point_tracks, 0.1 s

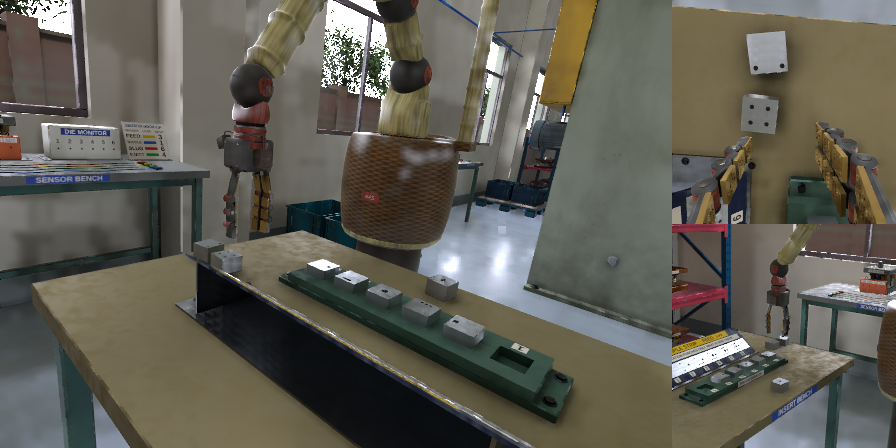R -188 3 795, -10 96 26, 56 -16 81, 68. Base. Camera 1176, 10 -96 -26
0: (247.7, 167.5, 0.764)
1: (229.0, 228.2, 0.759)
2: (260.7, 221.3, 0.831)
base: (0.000, 0.000, 0.000)

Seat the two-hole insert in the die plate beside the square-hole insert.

0: (226.0, 166.0, 0.786)
1: (207.9, 225.1, 0.780)
2: (239.8, 218.4, 0.853)
